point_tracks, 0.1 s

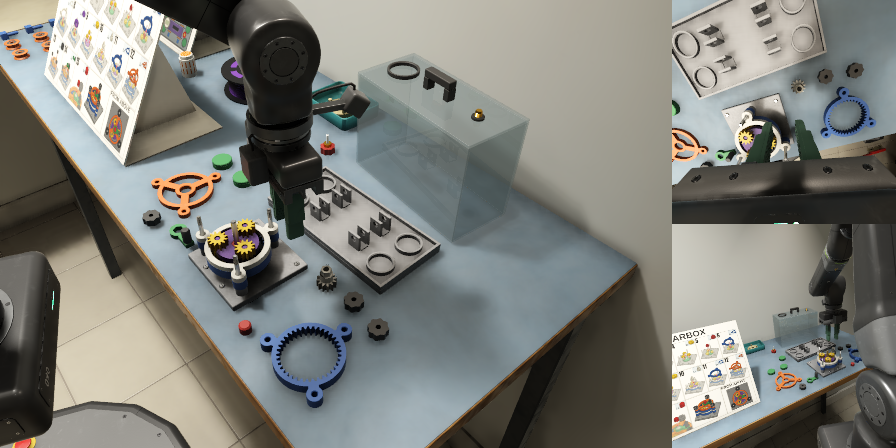R -58 -6 678, 0 73 68, 46 60 -65, 28. Base. Camera 567, -1 -73 -68
0: (280.5, 135.8, 0.597)
1: (279.6, 206.4, 0.694)
2: (295.5, 230.0, 0.662)
base: (0.000, 0.000, 0.000)

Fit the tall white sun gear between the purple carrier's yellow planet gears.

0: (314.3, 159.3, 0.608)
1: (307.1, 226.5, 0.704)
2: (328.7, 248.5, 0.675)
